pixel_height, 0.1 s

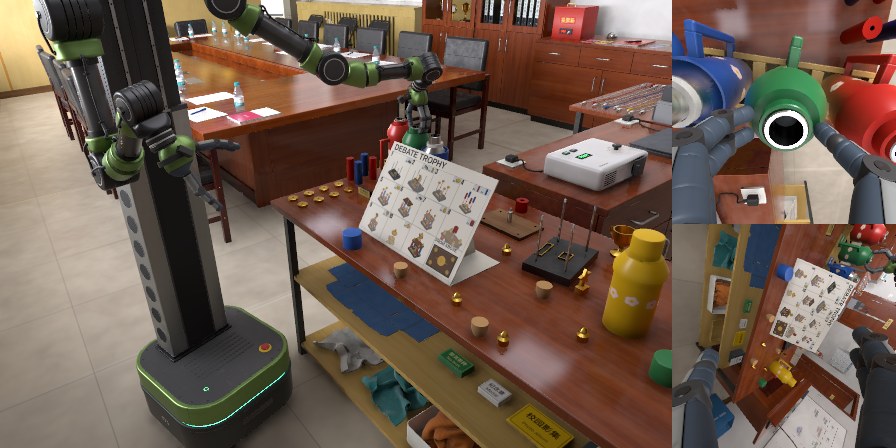R -278 419 1073, 70 60 39, 23 -70 68, 126, tips 0 -75 146, 12 74 147, -12 74 147. L 270 552 1807, 1 100 -1, -43 1 90, 58, tips 0 38 146, 12 -37 147, -12 -37 147. Base. Camera 776, -2 46 89, 100 5 0

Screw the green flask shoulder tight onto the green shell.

R223174357 L416126226501483501501t500501499i500500500m500500500
